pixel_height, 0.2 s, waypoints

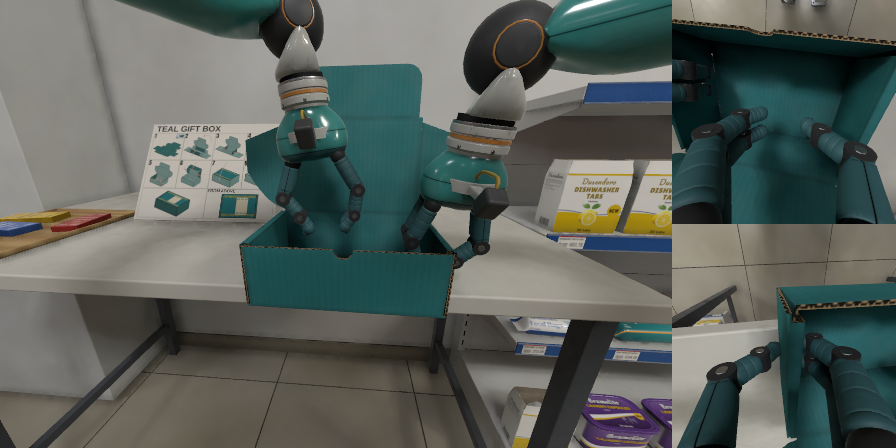R 130 151 297, -10 98 16, -99 -12 7, 5, tips 0 -11 144, 12 12 146, -12 11 146. L -14 103 336, 15 99 1, -99 15 4, 35, tips 0 27 146, 12 -26 147, -12 -26 147. Base. Head 5 18. Camera 192, 0 30 95, 100 0 0

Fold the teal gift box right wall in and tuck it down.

R433266038500500500495t500506497i500497499m500494498 L326220089500500499501t500500500i500500500m500501500 B500500500
